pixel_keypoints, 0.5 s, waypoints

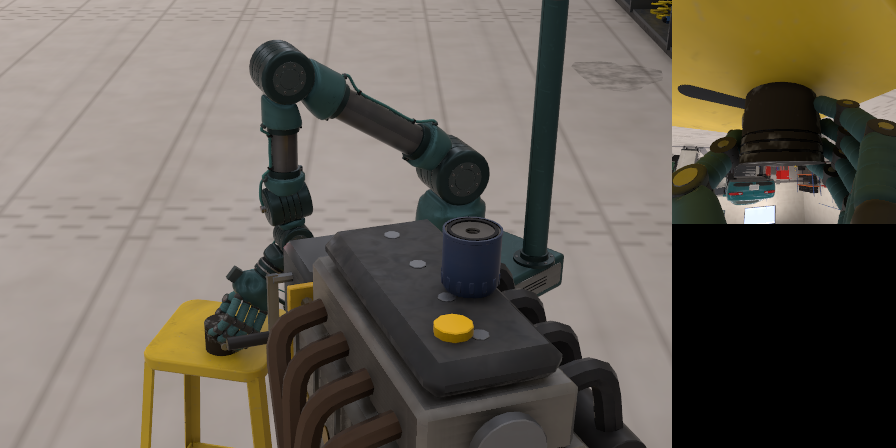R -239 223 2190, -61 79 11, 34 39 -86, 67, tips 0 -46 144, 35 34 146, 12 40 147, -12 39 147, -35 31 146. Camera 1803, 0 -91 -41

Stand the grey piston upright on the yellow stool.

R421590500381638504394674496t500488500i500517501m500511500r500512500l500518501
